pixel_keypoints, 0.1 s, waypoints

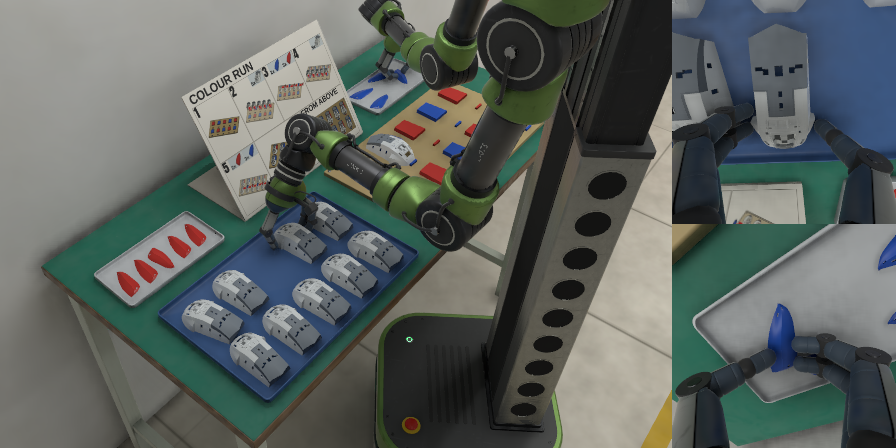R 177 -420 1913, 3 70 72, -89 34 -29, 15, tips 0 -16 129, 12 16 130, -12 16 130. L -98 20 1447, 3 72 69, -74 48 -47, 67, tips 0 43 146, 12 -41 146, -12 -42 146. Base. Camera 1050, 0 -71 -70

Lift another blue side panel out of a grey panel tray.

R564210494565266494557268496t500499501i500500500m500499500 L449449500436528499470497501t500499500i500499500m500501500 B500500500
